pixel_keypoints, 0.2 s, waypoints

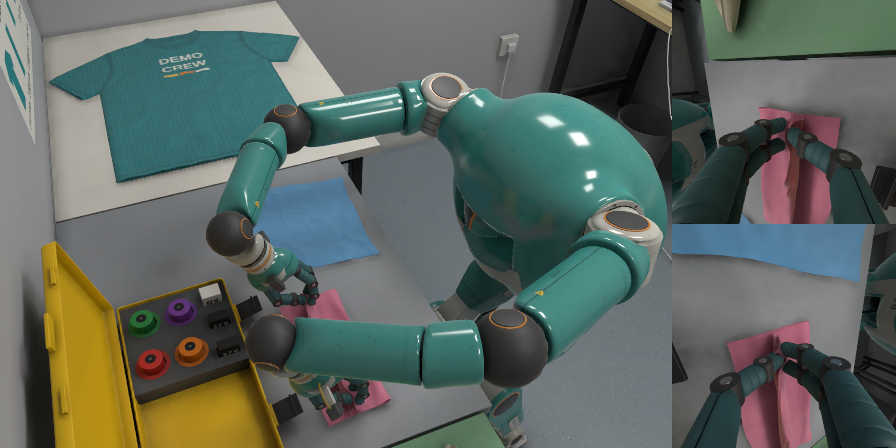R -57 134 1105, 47 51 73, 82 -56 -13, 0, tips 0 -8 146, 12 4 146, -12 5 148. L 26 273 960, 47 50 73, -81 57 13, 0, tips 0 11 146, 12 -4 148, -12 -3 146. Base. Camera 1689, 0 -72 -70

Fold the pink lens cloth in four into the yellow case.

R431570506463617506472608506t500519490i500487494m500484492 L476723507509761506519752506t500482491i500516492m500512494
